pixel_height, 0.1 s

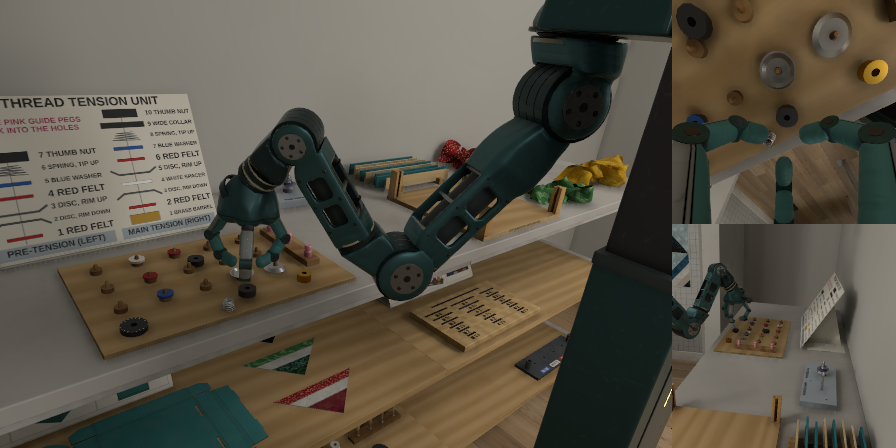R -112 372 690, -3 100 0, 92 3 -38, 36, tips 0 -26 136, 23 13 136, -23 13 136. Base. Camera 431, 3 37 93, 100 -9 0

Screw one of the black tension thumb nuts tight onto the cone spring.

R245275050500500497500t500500500i500500500m501500499 B500500500
